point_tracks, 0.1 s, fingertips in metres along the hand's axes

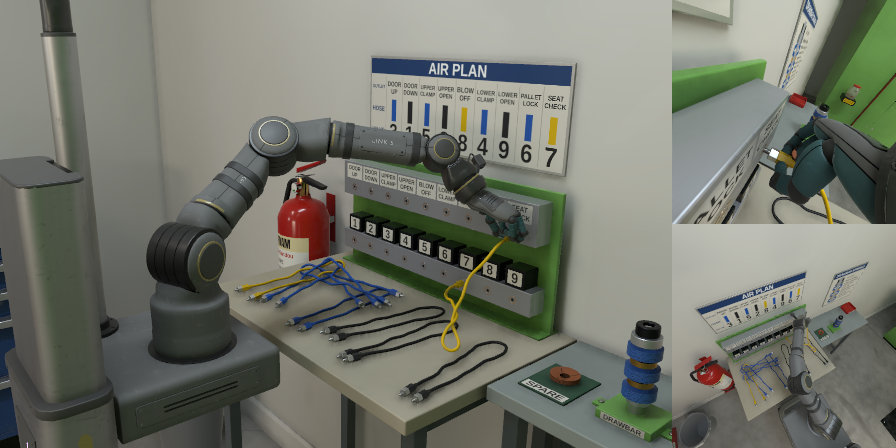R 334 33 1239, 35 79 50, 58 23 -78, 1, tips 13 29 90, 16 47 91, 5 37 52. Base. Camera 1426, 0 -96 -28
0: (495.7, 188.8, 1.180)
1: (506.0, 239.1, 1.247)
2: (514.5, 241.8, 1.231)
3 thumb: (0.013, 0.029, 0.090)
4 index: (0.016, 0.047, 0.091)
5 middle: (0.005, 0.037, 0.052)
base: (0.000, 0.000, 0.000)

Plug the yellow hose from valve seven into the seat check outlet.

0: (492.7, 189.2, 1.180)
1: (506.4, 237.3, 1.249)
2: (514.5, 239.9, 1.233)
3 thumb: (0.018, 0.052, 0.074)
4 index: (0.021, 0.025, 0.072)
5 middle: (0.005, 0.037, 0.053)
